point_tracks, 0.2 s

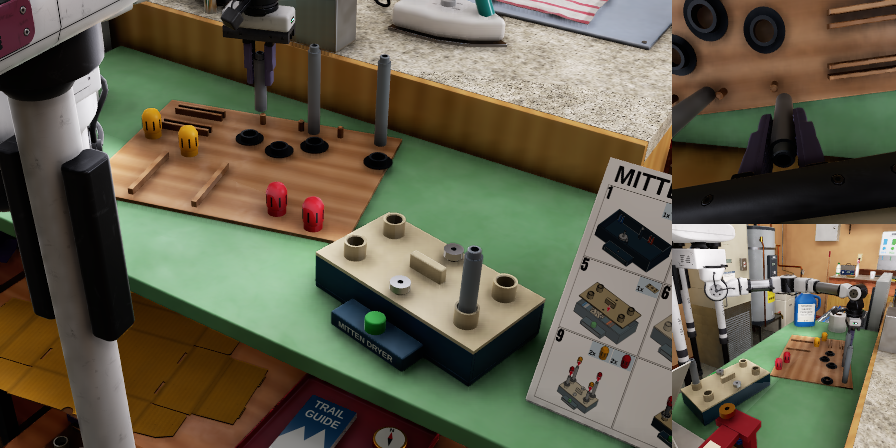R -127 -249 1577, -2 83 56, -98 -14 16, 20. Base. Camera 768, 2 -83 -56
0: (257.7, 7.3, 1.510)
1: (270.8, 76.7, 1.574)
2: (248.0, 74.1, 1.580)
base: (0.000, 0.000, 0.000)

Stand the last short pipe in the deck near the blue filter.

0: (262.9, 0.0, 1.471)
1: (270.2, 70.8, 1.536)
2: (258.5, 69.4, 1.540)
